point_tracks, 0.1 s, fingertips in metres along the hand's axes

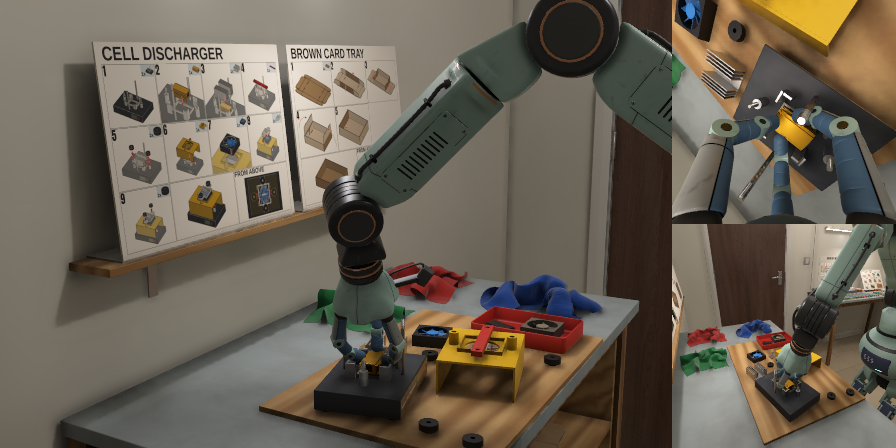R 56 190 1214, 14 82 55, -27 57 -78, 21, tips 0 -14 143, 20 7 146, -19 6 146. Base. Camera 495, -1 -98 -20
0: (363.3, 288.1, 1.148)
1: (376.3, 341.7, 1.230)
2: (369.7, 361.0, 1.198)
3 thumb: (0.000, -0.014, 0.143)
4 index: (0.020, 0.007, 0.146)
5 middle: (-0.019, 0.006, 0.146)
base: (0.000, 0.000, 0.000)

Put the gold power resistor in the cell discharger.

0: (363.4, 291.5, 1.149)
1: (375.1, 348.3, 1.225)
2: (371.0, 360.7, 1.205)
4 index: (0.009, 0.005, 0.142)
5 middle: (-0.008, 0.004, 0.142)
